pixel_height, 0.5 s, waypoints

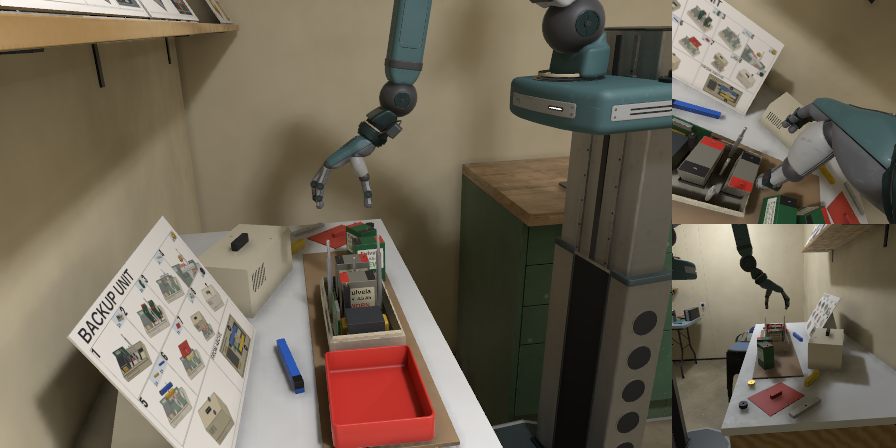R -1 346 1069, -2 99 -16, -100 -1 9, 84, tips 15 -2 125, 21 96 126, 4 96 125. Camera 587, -2 35 94, 100 5 0

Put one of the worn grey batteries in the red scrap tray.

R355246179498480500499t500500500i500500500m500501500
